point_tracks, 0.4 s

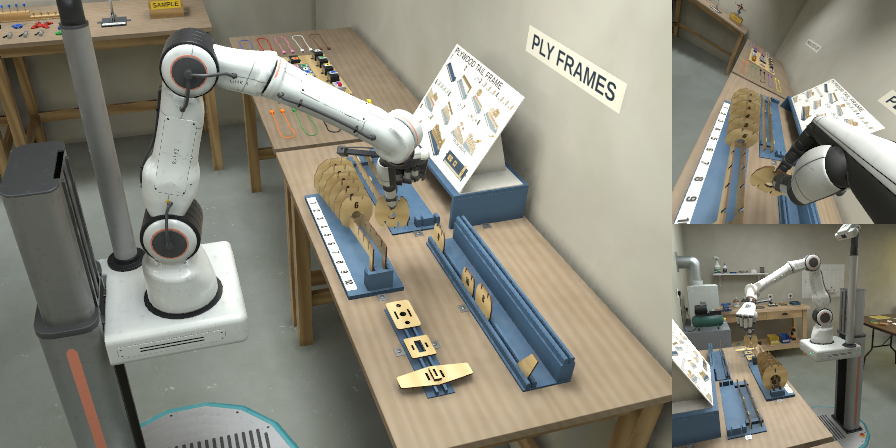R 134 -61 1560, 4 77 64, 19 -63 75, 0, tips 21 57 176, 23 76 178, 9 64 89, -14 61 80, -31 59 72. Base. Camera 1051, 0 -83 -56
0: (392.3, 154.9, 1.483)
1: (391.1, 199.8, 1.552)
2: (392.2, 194.7, 1.567)
3: (0.021, 0.057, 0.176)
4: (0.023, 0.076, 0.178)
5: (0.009, 0.064, 0.089)
6: (-0.014, 0.061, 0.080)
7: (-0.031, 0.059, 0.072)
base: (0.000, 0.000, 0.000)

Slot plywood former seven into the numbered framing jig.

0: (368.2, 142.8, 1.537)
1: (367.0, 186.4, 1.607)
2: (365.9, 181.5, 1.622)
3: (0.023, 0.071, 0.172)
4: (0.026, 0.063, 0.173)
6: (-0.015, 0.061, 0.080)
7: (-0.030, 0.059, 0.072)
